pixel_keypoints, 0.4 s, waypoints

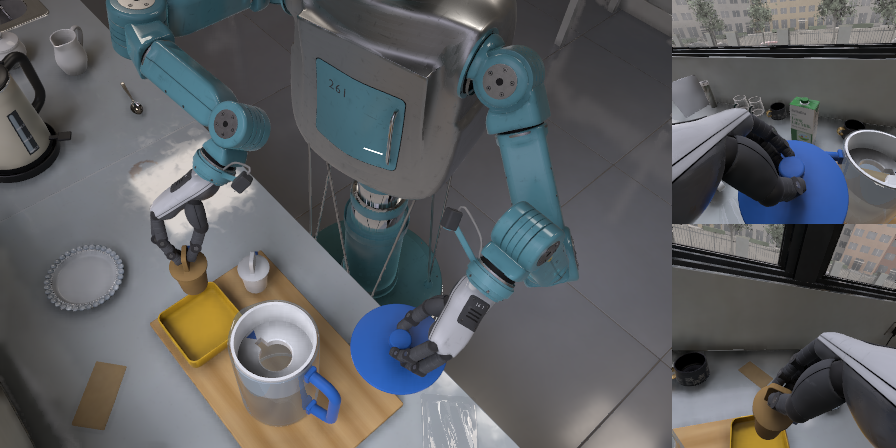R -234 48 944, 3 89 46, -99 7 -8, 3, tips 15 37 123, 21 55 125, 4 56 125. L 93 161 846, -59 35 72, 20 -81 56, 23, tips 16 -26 124, 22 -65 125, 4 -62 125. Camera 1860, 3 -59 -81

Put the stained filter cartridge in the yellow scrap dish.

R356494583364591577353588580t501513495i500492497m500496498 L630641500567658495565686505t502481495i499513496m500505498
